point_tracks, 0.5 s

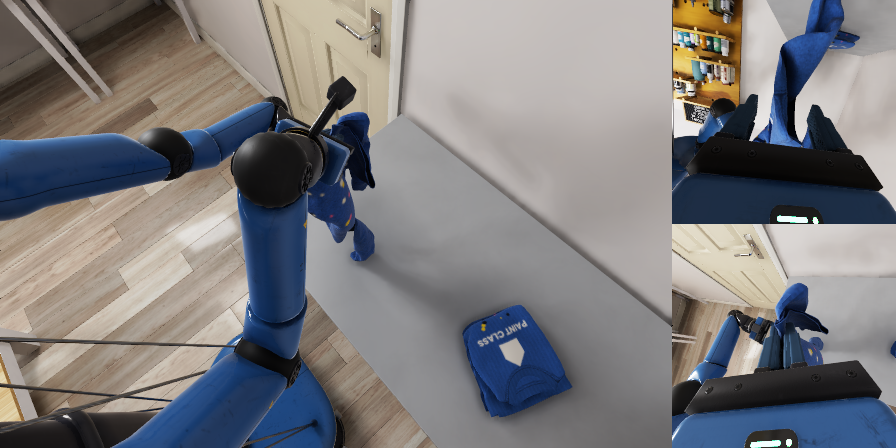R -8 -126 584, 25 -33 91, 89 45 -8, 8. L -47 -89 883, 49 83 -26, 87 -47 13, 70. Base. Camera 985, -9 -43 -90
0: (304.4, 152.8, 0.475)
1: (321.8, 136.3, 0.586)
2: (338.1, 144.3, 0.583)
10: (291.0, 144.1, 0.915)
11: (331.8, 175.8, 0.889)
12: (297.4, 193.5, 0.877)
base: (0.000, 0.000, 0.000)

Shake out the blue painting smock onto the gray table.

0: (304.3, 153.2, 0.475)
1: (322.6, 137.0, 0.585)
2: (337.0, 144.0, 0.583)
10: (301.0, 160.7, 0.895)
11: (342.9, 193.2, 0.867)
12: (307.9, 211.6, 0.855)
